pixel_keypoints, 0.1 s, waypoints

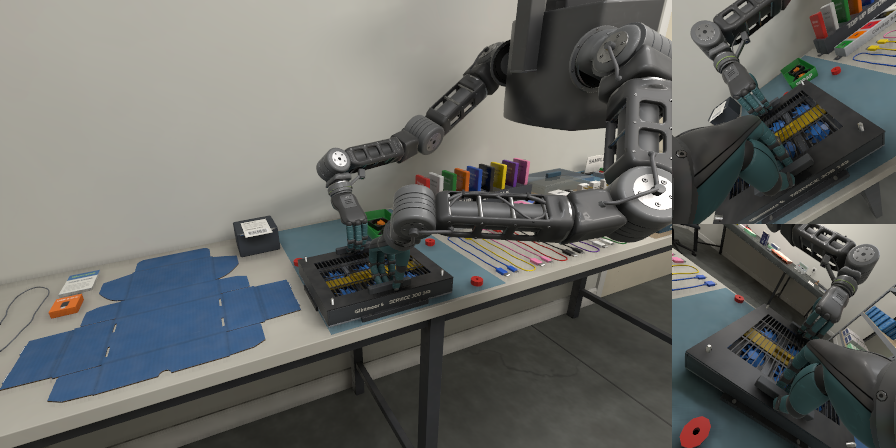R 55 55 979, 6 92 39, 35 34 -87, 8, tips 15 34 125, 21 57 126, 4 58 125, -12 57 122. L 123 122 803, 7 92 38, 35 34 -87, 8, tips 14 -33 124, 21 -56 126, 4 -57 126, -13 -57 122. Base. Camera 1292, -6 -92 -38

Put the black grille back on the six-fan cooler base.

R519467501518527504523535497t500499500i499502500m500502500r500502500 L555507500560588496552577503t500501500i501499500m500498500r500498500 B500500500
